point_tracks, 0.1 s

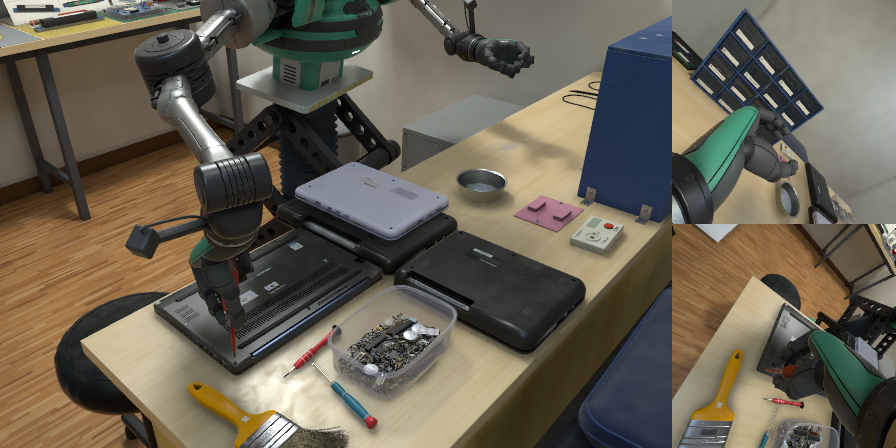R -133 115 763, 22 89 40, -57 -21 79, 10, tips 16 32 124, 24 58 126, 6 56 125, -10 44 56, -22 42 50. L 374 -357 1317, -19 52 -83, -98 -5 20, 42, tips 15 -18 124, 23 -75 126, 6 -75 125, -10 -40 66, -21 -39 60. Base. Camera 584, -2 -86 -51
0: (200.7, 230.1, 0.715)
1: (235.2, 318.2, 0.751)
2: (224.9, 310.4, 0.775)
3: (0.016, 0.032, 0.124)
4: (0.024, 0.058, 0.126)
5: (0.006, 0.056, 0.125)
6: (-0.010, 0.044, 0.056)
7: (-0.022, 0.042, 0.050)
10: (504.3, 43.9, 1.416)
11: (491.8, 59.2, 1.323)
12: (521.2, 59.3, 1.311)
13: (0.015, -0.018, 0.124)
14: (0.023, -0.075, 0.126)
15: (0.006, -0.075, 0.125)
16: (-0.010, -0.040, 0.066)
17: (-0.021, -0.039, 0.060)
base: (0.000, 0.000, 0.000)

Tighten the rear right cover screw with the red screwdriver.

0: (194.3, 235.6, 0.706)
1: (235.6, 315.2, 0.758)
2: (223.0, 313.5, 0.769)
3: (0.017, 0.050, 0.118)
4: (0.022, 0.050, 0.122)
5: (0.006, 0.051, 0.122)
7: (-0.021, 0.042, 0.050)
10: (504.2, 43.9, 1.416)
11: (491.7, 59.2, 1.323)
12: (521.1, 59.3, 1.311)
13: (0.015, -0.018, 0.125)
16: (-0.010, -0.041, 0.066)
